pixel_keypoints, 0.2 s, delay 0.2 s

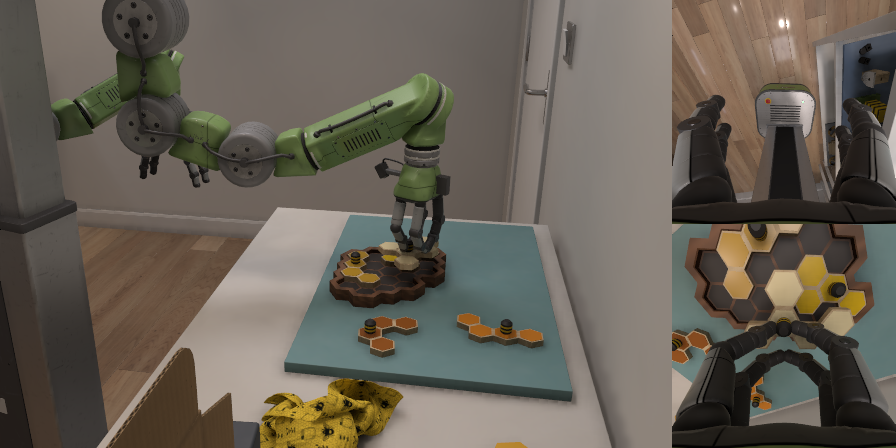R 143 36 1207, -1 93 36, 59 -29 75, 12, tips 18 -14 146, 18 14 146, -18 6 142, -18 -5 143. L -376 -112 1584, 0 93 37, 91 16 -38, 126, tips 18 74 147, 18 -74 147, -18 -74 147, -18 74 147. Base. Camera 579, 0 -93 -37

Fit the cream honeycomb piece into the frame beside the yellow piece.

R583434501577533505582528498t500516493i498478490m500487493r500513494 L334351500365433500313421500
